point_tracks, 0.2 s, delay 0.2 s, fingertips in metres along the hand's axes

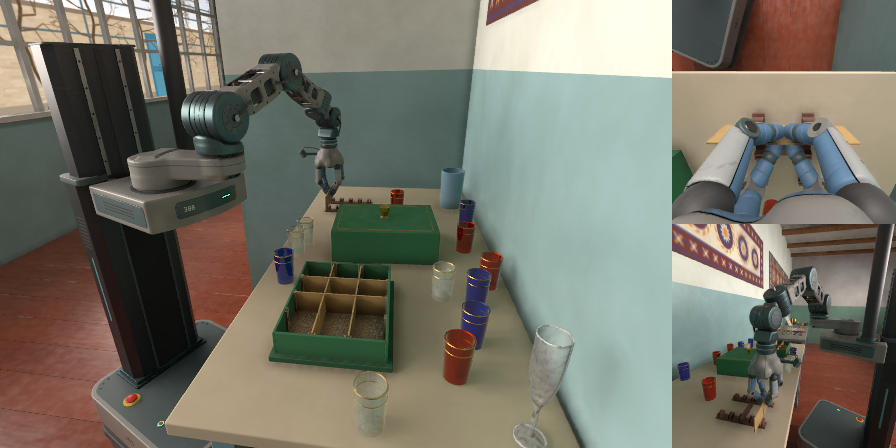R -21 -124 1375, 2 92 39, 81 -24 53, 4, tips 0 -11 157, 12 0 157, 0 12 157, -11 0 157. Base. Camera 481, -2 -92 -39
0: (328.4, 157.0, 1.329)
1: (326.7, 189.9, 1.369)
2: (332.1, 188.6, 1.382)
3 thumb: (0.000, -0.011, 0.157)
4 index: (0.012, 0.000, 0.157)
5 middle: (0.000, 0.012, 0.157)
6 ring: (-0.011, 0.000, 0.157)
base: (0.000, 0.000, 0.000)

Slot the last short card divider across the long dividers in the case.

0: (327.8, 141.3, 1.245)
1: (326.5, 176.7, 1.287)
2: (331.5, 175.8, 1.296)
3 thumb: (0.000, -0.001, 0.151)
4 index: (-0.005, 0.000, 0.147)
5 middle: (0.000, -0.005, 0.147)
6 ring: (0.006, 0.000, 0.146)
